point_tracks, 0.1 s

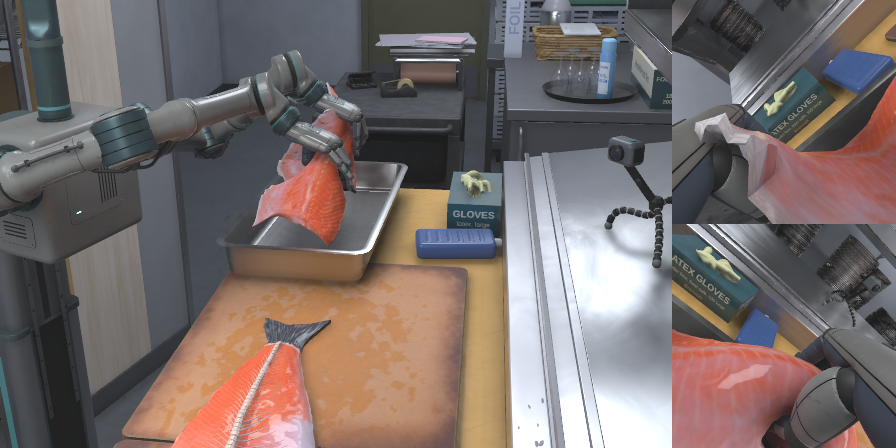R -11 -86 1706, 17 92 34, 97 -9 -23, 15, tips 16 36 118, 21 65 123, 5 68 123, -12 93 121, -28 100 100. L 33 -163 1896, 17 88 43, -97 9 21, 5, tips 15 -39 121, 20 -60 122, 4 -58 123, -13 -54 121, -28 -55 107. Camera 1626, -2 -93 -37
0: (318.9, 122.0, 1.665)
1: (320.8, 180.8, 1.710)
2: (337.9, 179.0, 1.702)
3: (0.016, 0.036, 0.118)
4: (0.021, 0.065, 0.123)
5: (0.005, 0.068, 0.123)
6: (-0.012, 0.093, 0.121)
7: (-0.028, 0.100, 0.100)
10: (340.5, 98.3, 1.844)
11: (344.2, 150.1, 1.898)
12: (355.1, 148.9, 1.893)
13: (0.015, -0.039, 0.121)
14: (0.020, -0.060, 0.122)
15: (0.004, -0.058, 0.123)
16: (-0.013, -0.054, 0.121)
17: (-0.028, -0.055, 0.107)

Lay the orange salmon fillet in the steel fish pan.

0: (311.6, 138.3, 1.680)
1: (318.9, 195.8, 1.723)
2: (328.4, 194.6, 1.718)
3: (0.018, 0.055, 0.111)
4: (0.020, 0.047, 0.118)
5: (0.005, 0.060, 0.120)
6: (-0.012, 0.093, 0.120)
7: (-0.028, 0.099, 0.101)
10: (334.5, 115.1, 1.858)
11: (339.4, 165.8, 1.912)
12: (348.1, 165.0, 1.908)
13: (0.019, -0.066, 0.106)
14: (0.020, -0.041, 0.116)
15: (0.005, -0.050, 0.118)
16: (-0.012, -0.052, 0.120)
17: (-0.028, -0.054, 0.107)
